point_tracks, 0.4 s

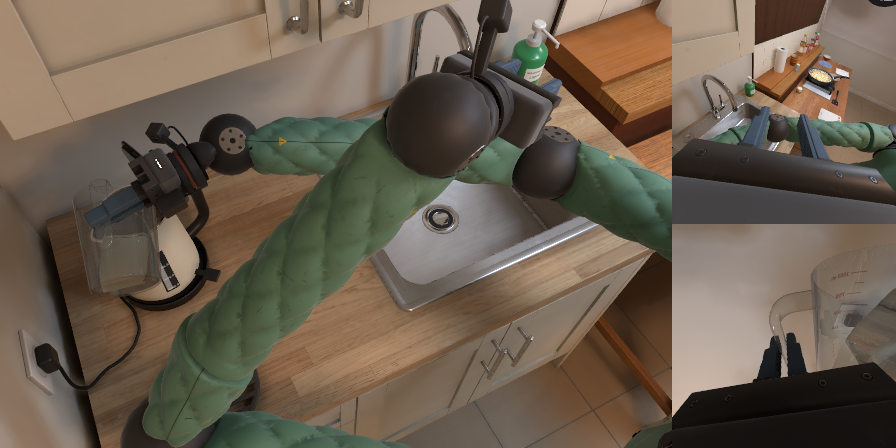R -324 -6 798, -82 52 -23, -7 30 95, 9. L 215 -159 648, 61 -36 70, 75 54 -38, 40. Camera 1930, -1 -57 -82
0: (175.0, 174.3, 0.826)
1: (93.2, 214.9, 0.785)
2: (100.0, 221.6, 0.812)
10: (482.0, 102.3, 0.564)
11: (553.6, 91.0, 0.637)
12: (506.3, 66.9, 0.660)

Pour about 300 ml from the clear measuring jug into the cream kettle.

0: (174.4, 171.2, 0.826)
1: (93.6, 212.5, 0.788)
2: (98.3, 217.5, 0.807)
10: (482.0, 102.4, 0.564)
11: (553.7, 91.2, 0.637)
12: (506.4, 67.1, 0.660)
